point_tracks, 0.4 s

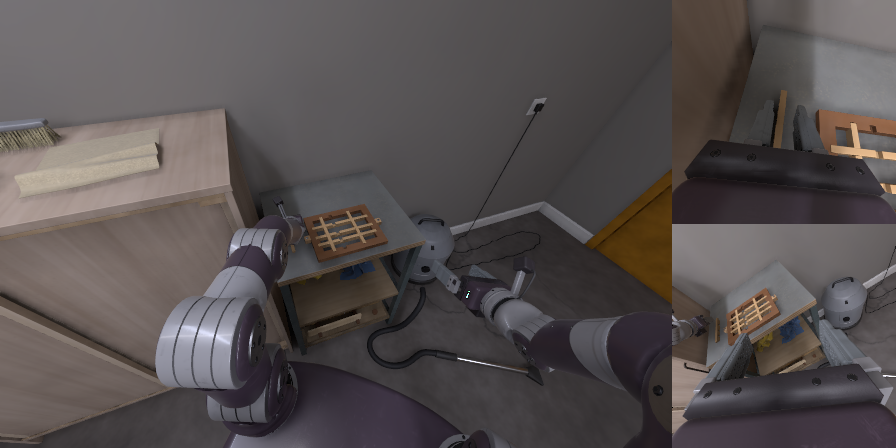R 287 109 583, -14 -32 94, 97 15 20, 94. L -184 -12 909, -26 -14 95, 95 -22 22, 30. Base. Head 19 46. Camera 1510, 0 -70 -72
0: (492.9, 299.8, 0.471)
1: (434.0, 266.2, 0.572)
2: (475.6, 271.3, 0.594)
10: (287.8, 224.8, 0.794)
11: (292.1, 218.4, 0.914)
12: (278.7, 221.4, 0.903)
base: (0.000, 0.000, 0.000)
head: (0.338, 0.798)

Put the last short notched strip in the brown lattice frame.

0: (492.9, 299.7, 0.471)
1: (434.0, 266.1, 0.572)
2: (475.6, 271.3, 0.594)
10: (288.4, 227.6, 0.803)
11: (292.5, 221.0, 0.923)
12: (279.3, 223.9, 0.912)
base: (0.000, 0.000, 0.001)
